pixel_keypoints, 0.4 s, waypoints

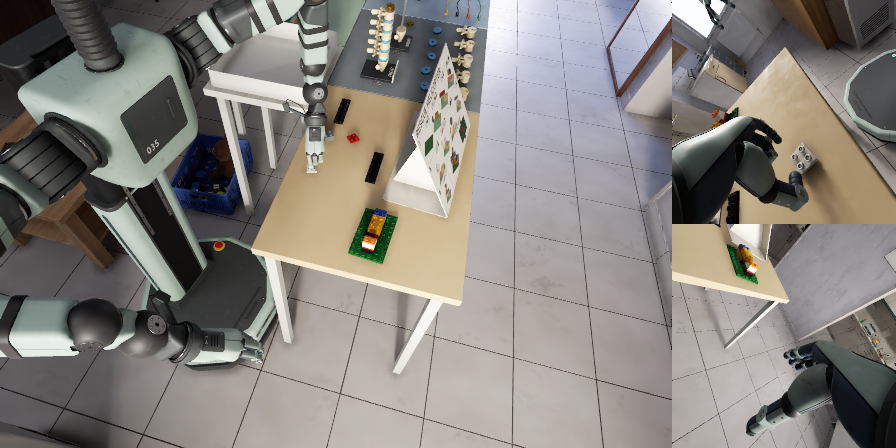R -196 242 748, -3 58 82, 98 -12 12, 81, tips 13 -10 103, 18 89 104, 3 90 105, -11 90 102. L -72 -191 1199, -3 49 87, -3 -87 48, 29, tips 13 -11 90, 13 -68 91, 5 -36 62, -8 -34 55. Base. Camera 908, 3 -57 -82

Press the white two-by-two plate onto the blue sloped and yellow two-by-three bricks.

R382656500368696500422684500 L474364500t500500500i500500500m500500499r500500499 B500500500
